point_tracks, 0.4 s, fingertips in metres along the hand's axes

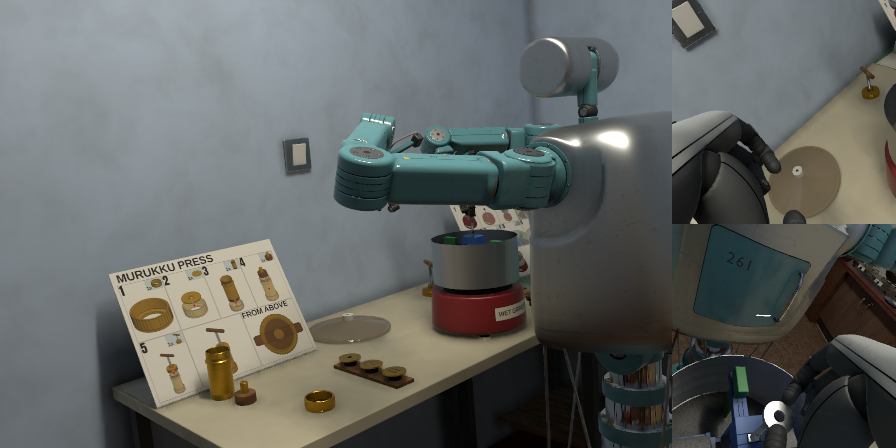R 331 -16 1686, 30 94 14, 2 14 -99, 12, tips 17 27 106, 18 64 109, 6 44 67. L 112 -25 1530, 33 91 25, 44 8 -89, 25, tips 16 -19 106, 16 -75 108, 6 -43 74. Base. Camera 528, -10 -99 -14
0: (455.6, 170.2, 1.669)
1: (467.6, 215.8, 1.702)
2: (470.5, 217.5, 1.670)
3 thumb: (0.017, 0.027, 0.106)
4 index: (0.018, 0.064, 0.109)
5 middle: (0.006, 0.044, 0.067)
10: (368.3, 161.8, 1.500)
11: (390.3, 212.6, 1.510)
12: (380.2, 211.2, 1.550)
13 thumb: (0.016, -0.019, 0.106)
14 index: (0.016, -0.075, 0.108)
15 middle: (0.006, -0.043, 0.074)
base: (0.000, 0.000, 0.000)

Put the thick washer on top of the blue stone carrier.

0: (457.6, 184.0, 1.674)
1: (469.8, 229.2, 1.705)
2: (472.4, 231.0, 1.676)
3 thumb: (0.016, 0.028, 0.105)
4 index: (0.019, 0.060, 0.107)
10: (368.1, 161.8, 1.500)
11: (390.2, 212.6, 1.509)
12: (380.0, 211.3, 1.549)
